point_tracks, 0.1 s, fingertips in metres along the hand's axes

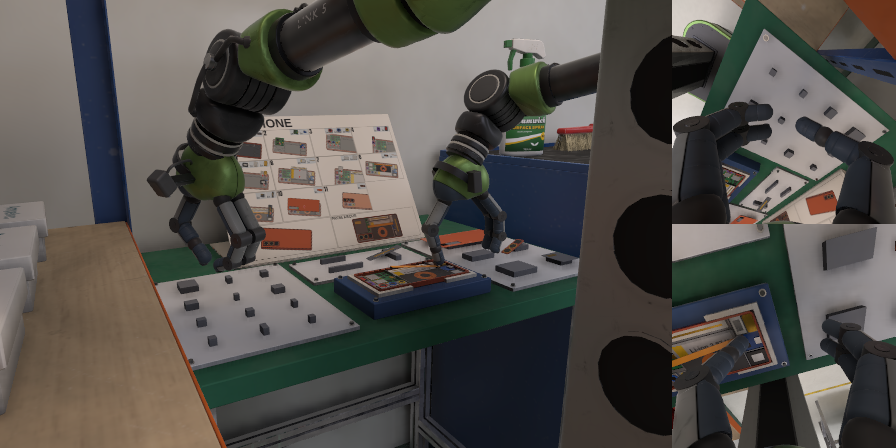R 209 41 789, 13 95 27, 93 -21 29, 81, tips 0 -49 146, 12 49 146, -12 49 146. L -147 52 600, 2 97 23, -84 -11 54, 22, tips 0 20 130, 12 -19 131, -12 -19 131. Base. Camera 271, -2 -97 -23
0: (459.2, 175.4, 0.756)
1: (436.9, 255.2, 0.774)
2: (490.1, 241.1, 0.804)
3 thumb: (0.000, -0.049, 0.146)
4 index: (0.012, 0.049, 0.146)
5 middle: (-0.012, 0.049, 0.146)
10: (208.0, 168.2, 0.572)
11: (203.5, 262.9, 0.611)
12: (227.8, 268.4, 0.588)
13 thumb: (0.000, 0.020, 0.130)
14 index: (0.012, -0.019, 0.131)
15 middle: (-0.012, -0.019, 0.131)
base: (0.000, 0.000, 0.000)

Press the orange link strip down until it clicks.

0: (459.3, 176.9, 0.756)
1: (437.8, 257.0, 0.774)
2: (491.4, 242.1, 0.803)
10: (207.9, 168.2, 0.573)
11: (203.4, 262.8, 0.611)
12: (227.7, 268.3, 0.589)
13 thumb: (0.000, 0.021, 0.130)
15 middle: (-0.012, -0.019, 0.130)
